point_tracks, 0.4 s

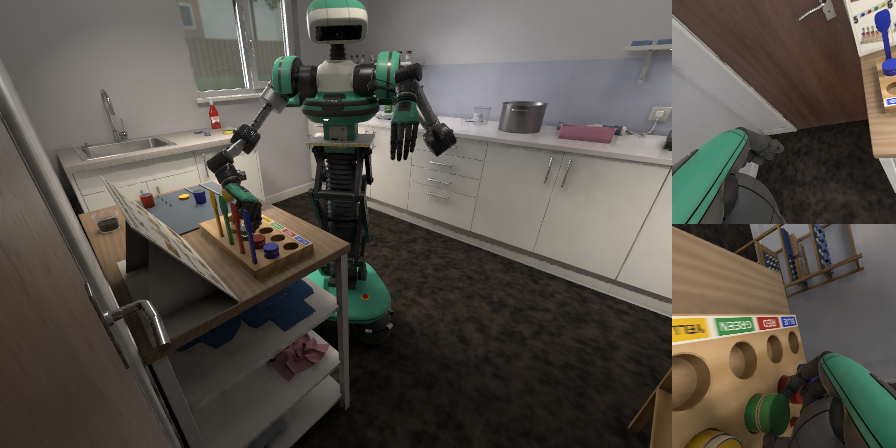R -278 12 930, -11 99 3, 96 11 -26, 23, tips 15 21 124, 15 73 125, 7 45 63, -10 43 56, -22 42 51. L 177 -215 879, 3 89 46, 23 -45 86, 96, tips 15 12 123, 21 -106 124, 4 -106 125, -13 -107 122, -28 -104 102. Base. Camera 1347, -3 -89 -46
0: (249.0, 188.2, 0.927)
1: (239.0, 226.0, 0.936)
2: (251.3, 227.6, 0.924)
3: (0.015, 0.021, 0.124)
4: (0.015, 0.073, 0.125)
5: (0.007, 0.045, 0.063)
6: (-0.010, 0.043, 0.056)
7: (-0.022, 0.042, 0.051)
10: (398.5, 106.0, 0.824)
11: (396.6, 145.1, 0.929)
12: (394.3, 154.9, 0.830)
13: (0.015, 0.012, 0.123)
14: (0.021, -0.106, 0.124)
15: (0.004, -0.106, 0.125)
16: (-0.013, -0.107, 0.122)
17: (-0.028, -0.104, 0.102)
base: (0.000, 0.000, 0.000)

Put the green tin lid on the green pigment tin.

0: (249.6, 190.9, 0.932)
1: (241.8, 228.7, 0.938)
2: (249.7, 229.8, 0.931)
3: (0.015, 0.029, 0.123)
4: (0.016, 0.064, 0.124)
7: (-0.021, 0.042, 0.051)
10: (398.4, 106.0, 0.824)
11: (396.6, 145.1, 0.929)
12: (394.3, 154.8, 0.830)
